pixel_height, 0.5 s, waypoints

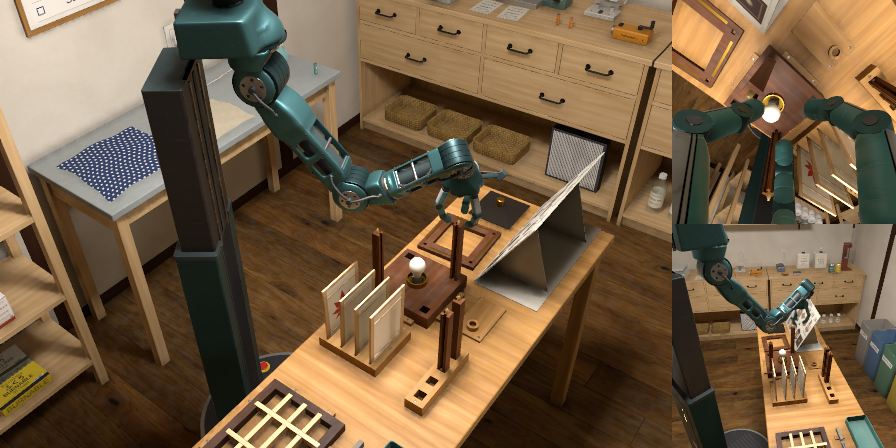R 254 1116 1371, 1 100 4, -46 4 -89, 42, tips 0 -30 153, 25 15 152, -26 15 153. Base. Camera 1407, -3 63 77, 100 5 0

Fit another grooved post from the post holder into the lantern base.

R454252304500576502499t500500500i499500500m500500500 B500500500
